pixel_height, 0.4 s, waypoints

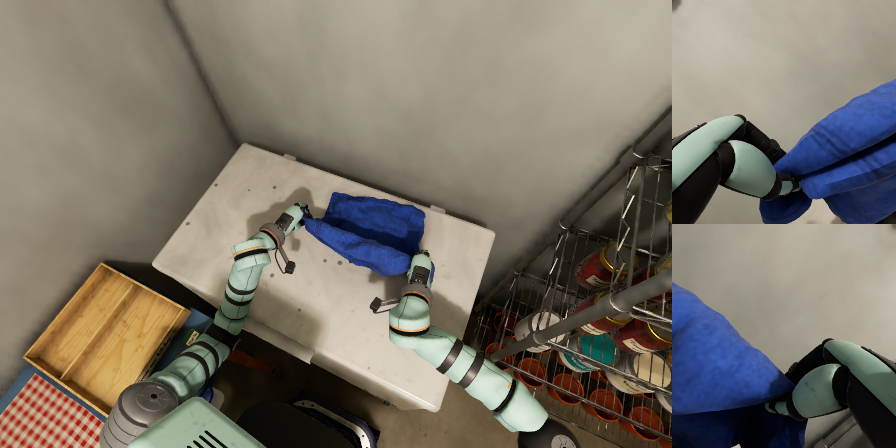R 135 789 319, 20 83 52, 29 -55 78, 0, tips 13 32 106, 17 41 105, 7 41 106. L -141 787 451, 29 83 47, -44 56 -71, 0, tips 11 -30 105, 18 -41 105, 4 -42 106. Base. Camera 966, -7 88 48, 100 8 0

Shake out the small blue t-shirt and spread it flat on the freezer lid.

R421253223501500499500t503524490i499486493m498491495 L303208225501500499501t504475490i498515493m500508496 B500500500
